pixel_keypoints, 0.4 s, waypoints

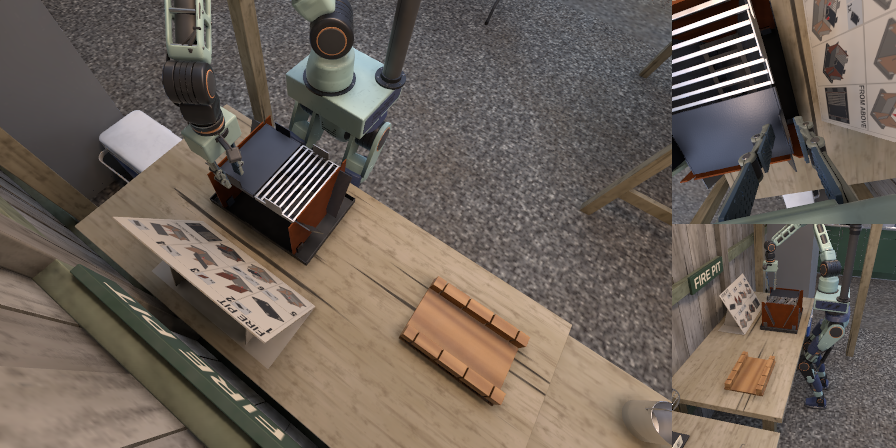R -256 -122 807, -5 40 91, -56 75 -36, 33. Base. Camera 906, 6 -44 -90

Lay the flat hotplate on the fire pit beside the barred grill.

R377339417406373439378415418 B500500500
